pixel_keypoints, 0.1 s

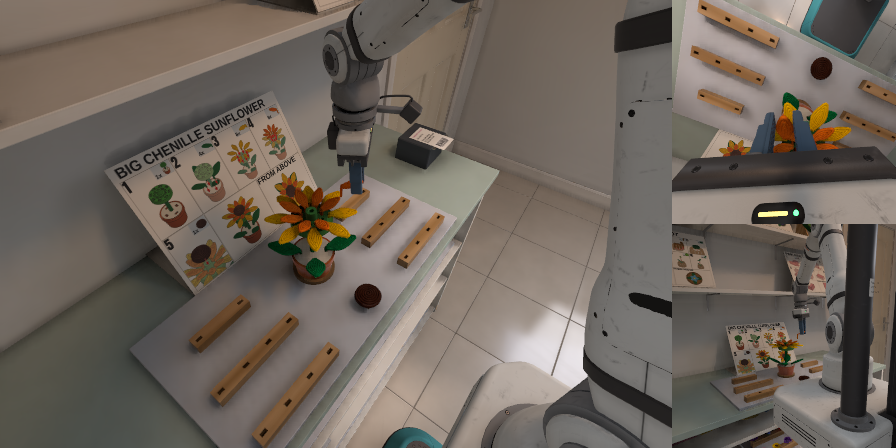R 39 -76 636, 7 71 70, -16 70 -70, 21. Base. Camera 644, 2 -70 -71

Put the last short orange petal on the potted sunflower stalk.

R499367483505450473502461496 B500500500
